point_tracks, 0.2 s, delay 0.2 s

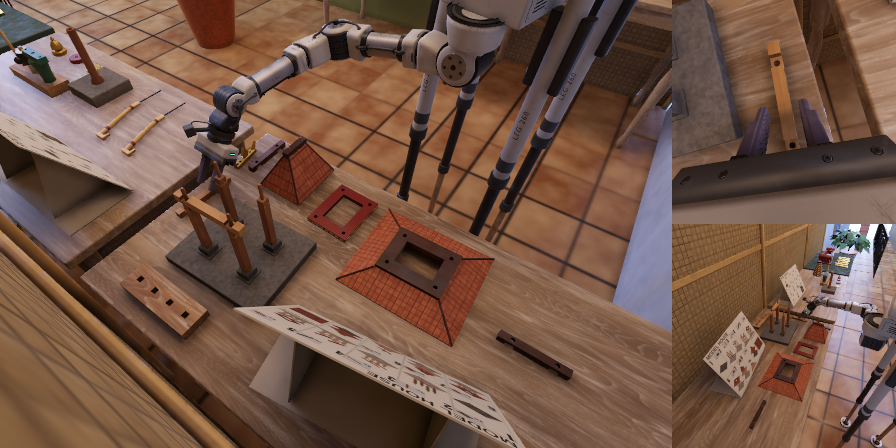R -347 -112 1022, -37 86 34, -78 -49 39, 36. Base. Camera 776, 0 -62 -78
0: (218.1, 139.5, 0.981)
1: (213.0, 186.0, 1.011)
2: (199.4, 176.7, 1.033)
base: (0.000, 0.000, 0.000)

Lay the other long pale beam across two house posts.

0: (214.9, 150.9, 0.992)
1: (209.9, 196.6, 1.022)
2: (196.5, 187.1, 1.044)
